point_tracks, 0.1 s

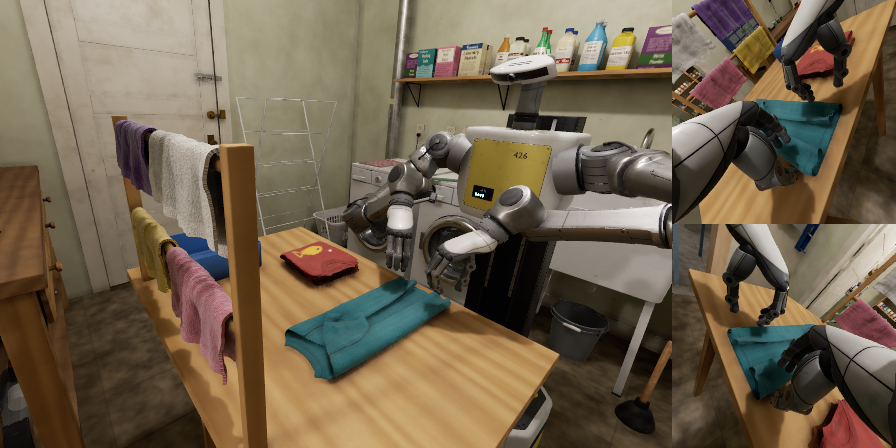R 173 101 858, -5 96 29, -22 27 -94, 39, tips 14 23 134, 25 79 136, 7 78 135, -11 79 132. L 263 143 756, -11 94 33, 99 7 12, 40, tips 14 -23 134, 25 -79 135, 6 -79 135, -11 -79 131. Base. Camera 1252, 4 -94 -34
0: (404.8, 217.5, 0.824)
1: (400.1, 256.5, 0.886)
2: (399.3, 264.9, 0.830)
3: (0.014, 0.023, 0.134)
4: (0.025, 0.079, 0.136)
5: (0.007, 0.078, 0.135)
6: (-0.011, 0.079, 0.132)
10: (458.1, 236.6, 0.717)
11: (458.2, 284.1, 0.760)
12: (434.1, 282.9, 0.753)
13: (0.014, -0.023, 0.134)
14: (0.025, -0.079, 0.135)
15: (0.006, -0.079, 0.135)
16: (-0.011, -0.079, 0.131)
base: (0.000, 0.000, 0.000)

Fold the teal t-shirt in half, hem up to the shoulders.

0: (407.3, 224.3, 0.829)
1: (402.6, 263.1, 0.889)
2: (400.1, 271.2, 0.835)
5: (0.007, 0.079, 0.136)
10: (455.3, 241.9, 0.733)
11: (454.4, 287.8, 0.778)
12: (431.7, 287.4, 0.766)
13: (0.014, -0.022, 0.134)
